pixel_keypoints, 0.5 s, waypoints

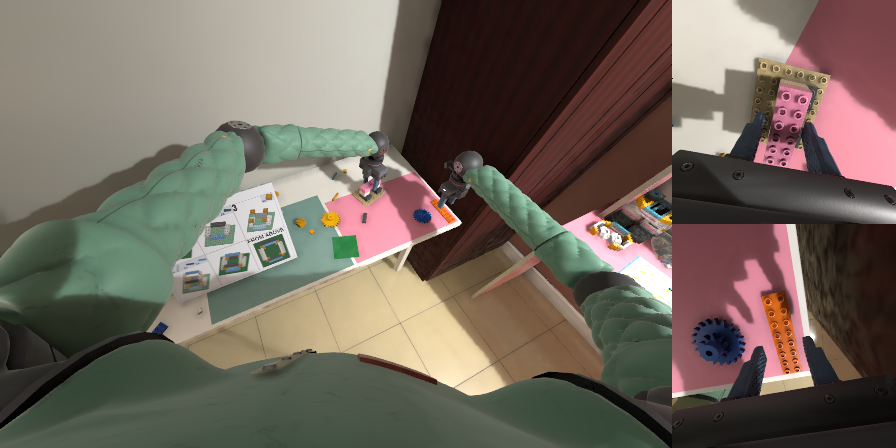R 452 -86 1018, 1 57 82, 90 -36 24, 45. L 148 -172 1068, 0 56 83, 65 63 -43, 45. Base. Head 5 55. Camera 846, 0 -56 -83

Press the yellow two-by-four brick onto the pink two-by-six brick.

R620437498602471498614463499 L527397466531438468520425469 B500500500
